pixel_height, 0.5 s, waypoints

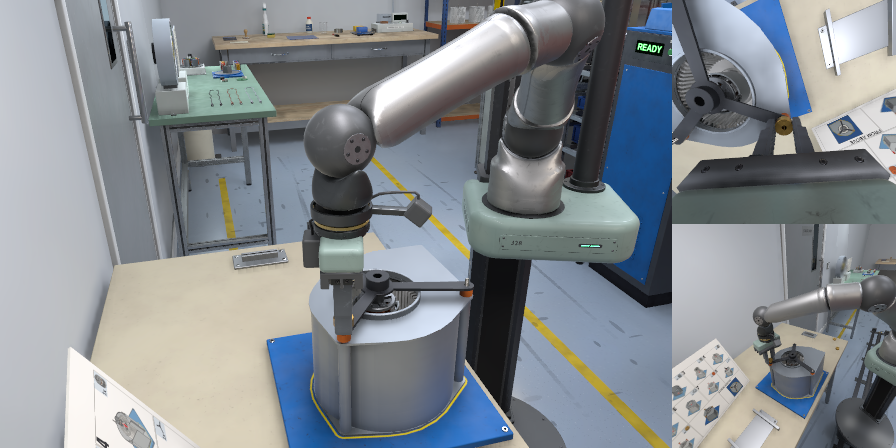R 1 386 561, 0 100 0, -3 0 -100, 23. Base. Camera 586, -1 42 91, 100 2 0

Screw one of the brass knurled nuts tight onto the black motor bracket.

R343316200500635500477 B500500500
